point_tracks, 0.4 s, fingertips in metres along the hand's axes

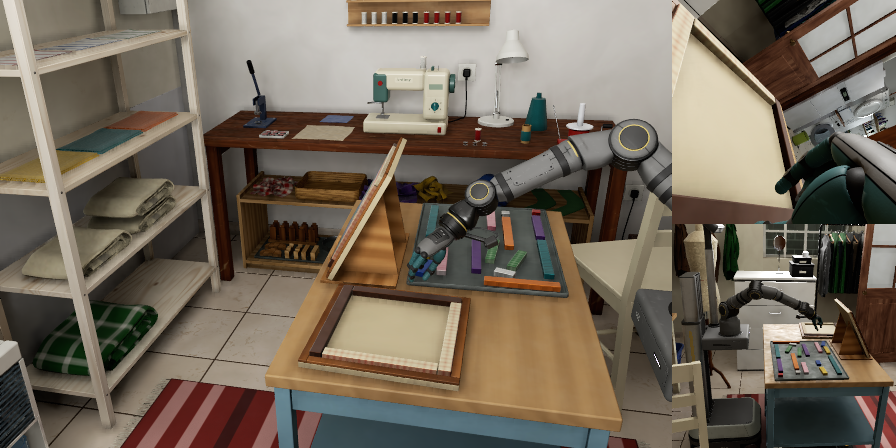R 180 114 1298, -29 85 44, -80 3 -60, 17, tips 13 19 104, 13 60 105, 6 36 62. Base. Camera 702, -3 -91 -40
0: (438.4, 228.8, 1.246)
1: (424.2, 275.1, 1.309)
2: (412.0, 276.6, 1.287)
3 thumb: (0.013, 0.019, 0.104)
4 index: (0.013, 0.060, 0.105)
5 middle: (0.006, 0.036, 0.062)
base: (0.000, 0.000, 0.000)

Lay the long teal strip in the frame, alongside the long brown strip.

0: (441.7, 206.7, 1.346)
1: (435.4, 251.8, 1.409)
2: (421.3, 251.6, 1.397)
